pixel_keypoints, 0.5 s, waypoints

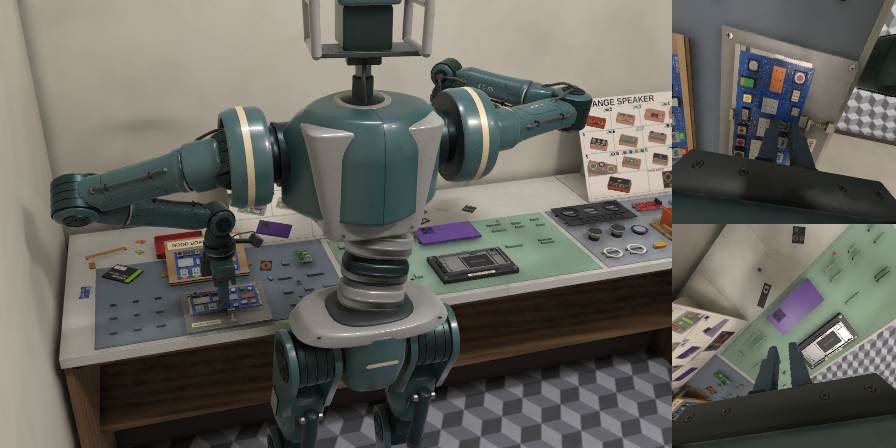R 259 -175 1808, -1 87 48, 97 13 -20, 15. L -251 171 1616, -1 88 48, 27 46 -84, 14. Base. Camera 953, 1 -88 -48

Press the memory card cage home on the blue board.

R606327500 L384544500389620498387604502 B500500500
